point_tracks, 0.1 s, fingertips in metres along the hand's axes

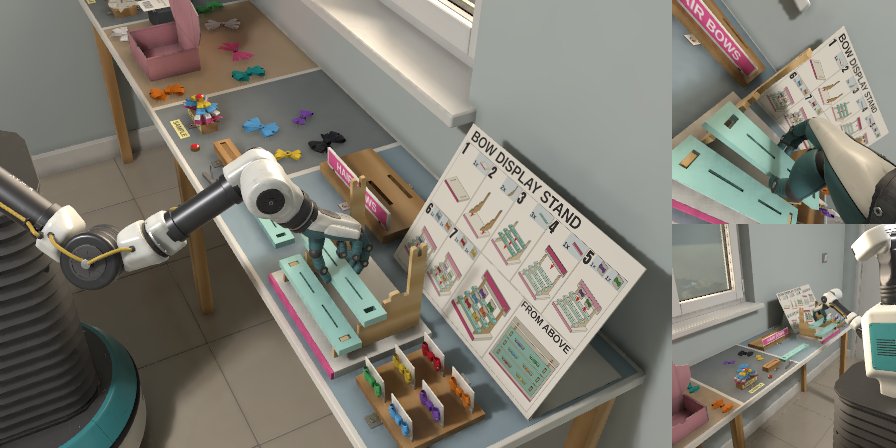R 11 77 1264, 16 87 47, 89 -33 32, 37, tips 14 17 124, 23 69 126, 6 70 126, -10 43 56, -22 42 51. Base. Camera 1735, 0 -77 -64
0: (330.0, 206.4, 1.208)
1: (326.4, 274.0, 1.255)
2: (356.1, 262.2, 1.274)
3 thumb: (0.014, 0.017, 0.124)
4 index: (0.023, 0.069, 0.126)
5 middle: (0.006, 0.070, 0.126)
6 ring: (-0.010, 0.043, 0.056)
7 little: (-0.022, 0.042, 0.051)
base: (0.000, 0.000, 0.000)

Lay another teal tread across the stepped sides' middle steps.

0: (330.0, 207.4, 1.210)
1: (330.3, 273.3, 1.259)
2: (352.2, 264.6, 1.273)
3 thumb: (0.015, 0.029, 0.122)
4 index: (0.023, 0.063, 0.124)
5 middle: (0.006, 0.064, 0.124)
6 ring: (-0.010, 0.044, 0.056)
7 little: (-0.021, 0.042, 0.051)
